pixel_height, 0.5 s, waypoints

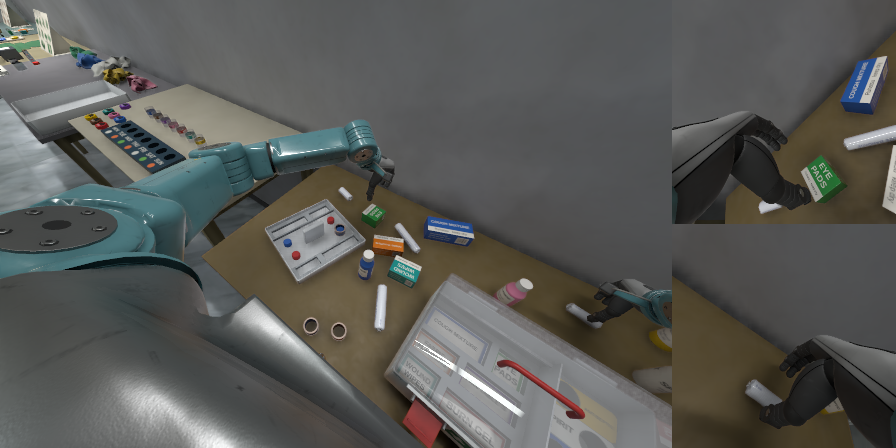R 624 535 187, 0 100 0, 76 0 64, 58, tips 15 10 125, 21 83 125, 4 83 126. L 128 456 514, -1 100 -1, -65 -1 -76, 70, tips 15 -4 124, 21 -89 125, 4 -89 125. Base. Camera 594, 0 77 64, 100 0 0

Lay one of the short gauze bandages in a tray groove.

R586312025500499500485t500507500i500493500m500493500 L377189138500500499501t500500500i500501500m500500500 B500500500
